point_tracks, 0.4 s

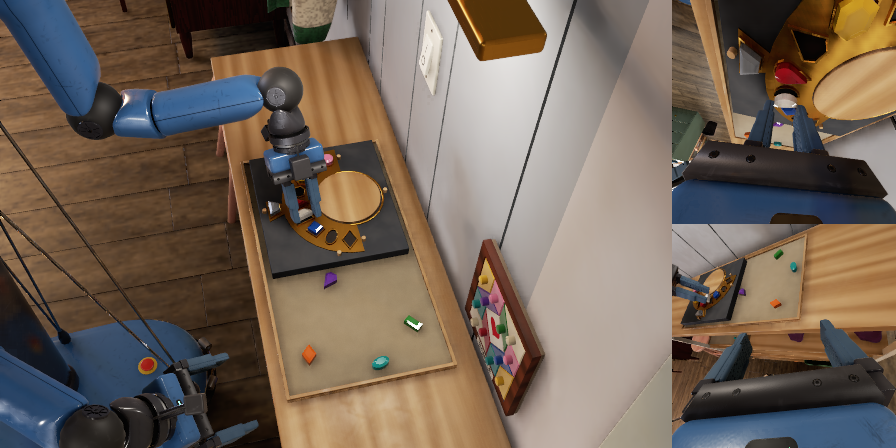R -149 243 1060, 64 -6 77, 44 85 -29, 94. L -54 -22 1319, 17 89 43, 93 -28 22, 29. Base. Camera 1981, 0 -60 -80
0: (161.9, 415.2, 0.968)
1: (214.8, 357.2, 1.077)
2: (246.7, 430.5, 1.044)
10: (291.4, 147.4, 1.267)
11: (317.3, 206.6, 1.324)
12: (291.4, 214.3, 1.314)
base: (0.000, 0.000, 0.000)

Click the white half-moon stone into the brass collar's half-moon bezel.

0: (161.8, 415.2, 0.968)
1: (214.7, 357.2, 1.077)
2: (246.6, 430.5, 1.043)
10: (291.4, 149.2, 1.271)
11: (309.9, 210.1, 1.325)
12: (299.3, 213.3, 1.321)
